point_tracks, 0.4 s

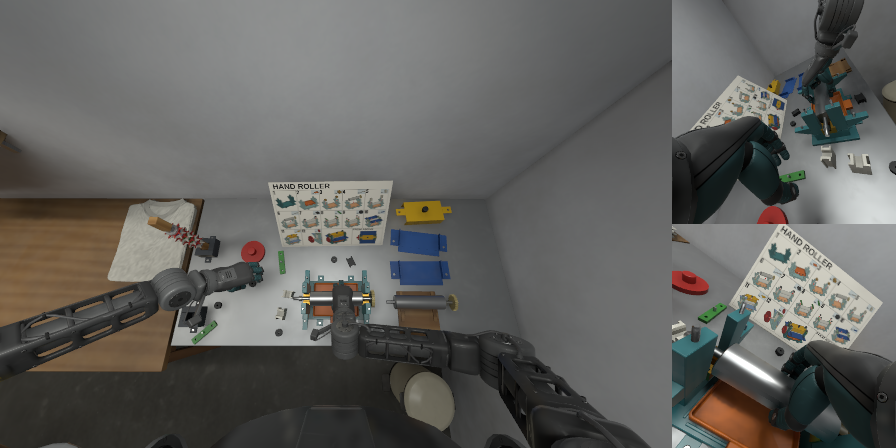R 8 262 793, -1 37 93, 2 -93 37, 43, tips 15 19 124, 24 77 125, 7 77 125, -10 42 56. L -268 183 708, 0 36 93, -88 44 -16, 35, tips 15 -22 125, 21 -72 126, 4 -71 125, -13 -72 122. Base. Head 0 69. Camera 1723, 0 -36 -93
0: (338.1, 295.5, 0.681)
1: (337.3, 307.4, 0.781)
2: (337.5, 288.6, 0.804)
3: (0.015, 0.019, 0.124)
4: (0.024, 0.077, 0.125)
5: (0.007, 0.077, 0.125)
6: (-0.010, 0.042, 0.056)
10: (233.1, 276.1, 0.596)
11: (241.1, 285.7, 0.704)
12: (257.7, 277.2, 0.713)
13: (0.015, -0.022, 0.125)
14: (0.021, -0.072, 0.126)
15: (0.004, -0.071, 0.125)
16: (-0.013, -0.072, 0.122)
base: (0.000, 0.000, 0.000)
head: (0.001, 1.201)

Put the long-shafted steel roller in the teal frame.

0: (338.1, 295.8, 0.700)
1: (337.3, 305.1, 0.803)
2: (337.4, 291.0, 0.821)
3: (0.017, 0.044, 0.117)
4: (0.023, 0.062, 0.123)
5: (0.006, 0.066, 0.122)
10: (233.1, 276.1, 0.596)
11: (241.1, 285.6, 0.704)
12: (257.7, 277.1, 0.713)
13: (0.016, -0.022, 0.125)
